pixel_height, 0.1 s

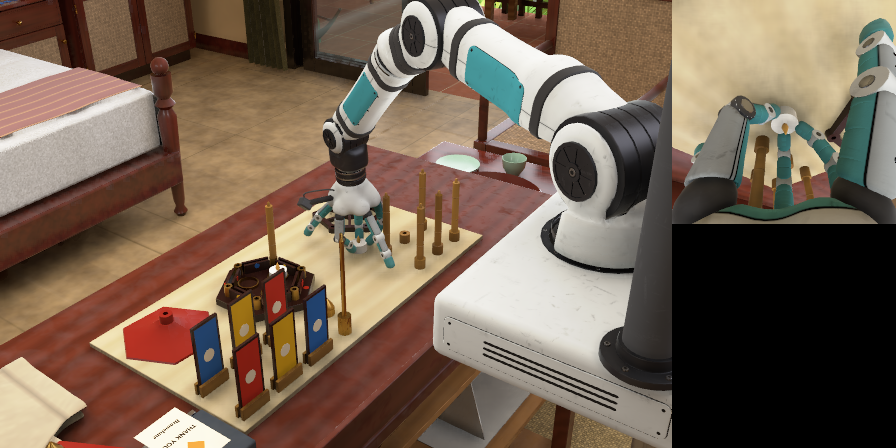R 13 843 1442, 7 99 8, 64 -11 76, 28, tips 0 -21 146, 106 -34 135, 13 19 146, -13 18 145, -105 -34 135. Base. Camera 875, -2 49 87, 100 4 0

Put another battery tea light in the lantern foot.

R358241032500500500485t500523486i494502504m487482487r512483489l506502504
